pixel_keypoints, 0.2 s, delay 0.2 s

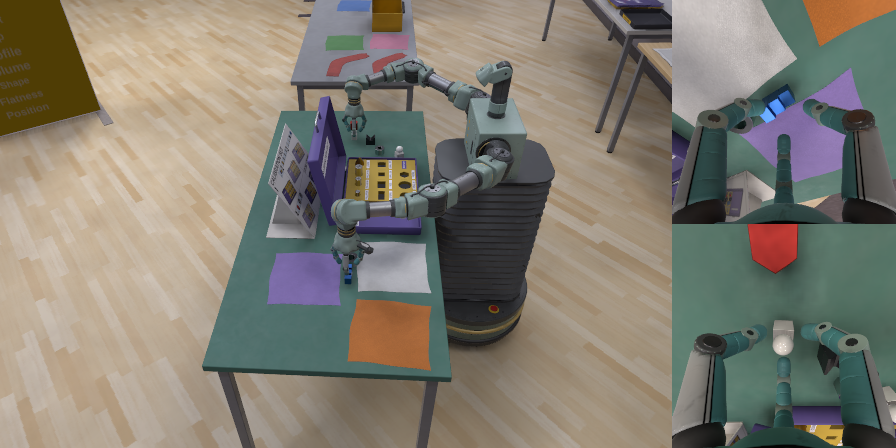R 91 -455 2508, 3 75 66, 83 35 -44, 46, tips 0 -31 146, 27 15 147, -27 15 147. L 40 139 1769, 3 75 66, -11 66 -75, 50, tips 0 33 147, 28 -17 147, -29 -17 147. Base. Camera 1354, -4 -75 -66

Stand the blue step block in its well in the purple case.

R517327500512357500523362500t500499500i500500500m500500500 L510529510t500500500i500500500m500501500 B500500500
